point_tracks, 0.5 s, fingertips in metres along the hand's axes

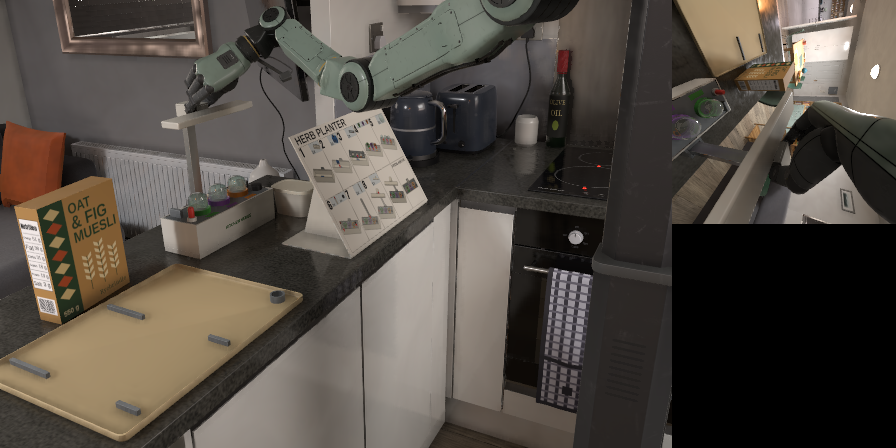R -325 -277 1509, -61 51 61, -51 33 -79, 19, tips 21 29 148, 21 81 150, 8 54 76, -14 52 68. Base. Camera 603, -4 -93 -37
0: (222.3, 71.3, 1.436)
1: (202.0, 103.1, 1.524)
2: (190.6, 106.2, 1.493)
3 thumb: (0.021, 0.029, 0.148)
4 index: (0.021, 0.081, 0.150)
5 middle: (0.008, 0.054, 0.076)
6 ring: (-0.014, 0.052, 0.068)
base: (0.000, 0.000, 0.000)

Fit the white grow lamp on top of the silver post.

0: (223.3, 80.8, 1.443)
1: (201.0, 112.5, 1.526)
2: (194.0, 114.5, 1.507)
3 thumb: (0.027, 0.076, 0.128)
4 index: (0.029, 0.034, 0.127)
